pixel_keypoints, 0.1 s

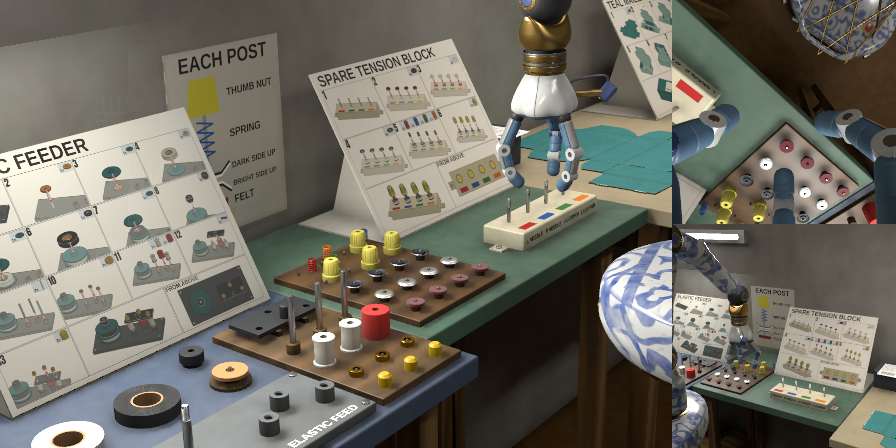R 296 -69 1485, 6 95 32, -45 31 -84, 63, tips 0 -47 147, 31 18 147, -31 18 147. Base. Camera 582, -4 -95 -32

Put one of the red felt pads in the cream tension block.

R694318501699432497686452506t500512500i495497500m505497500 B500500500
